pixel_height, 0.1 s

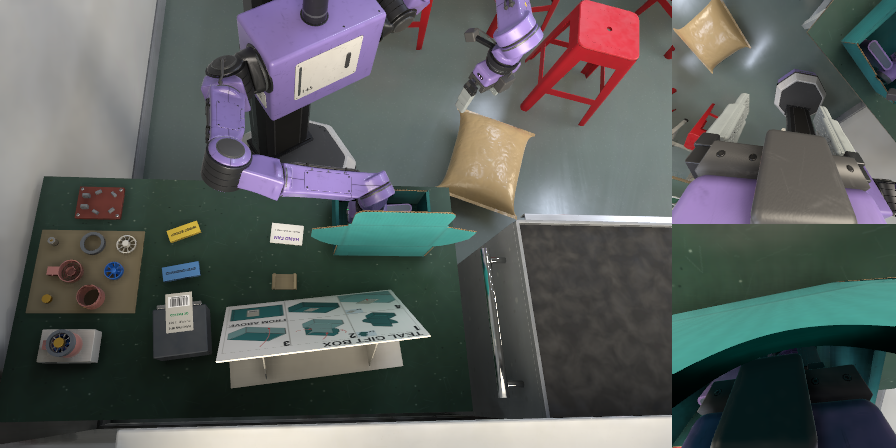R 194 1190 413, 0 98 -19, -100 0 -2, 33. L 443 933 683, 0 100 0, -84 0 -54, 94. Base. Camera 1214, 10 93 34, 99 -11 0

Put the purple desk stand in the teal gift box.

R360233024500500500512 L477096281 B500500500
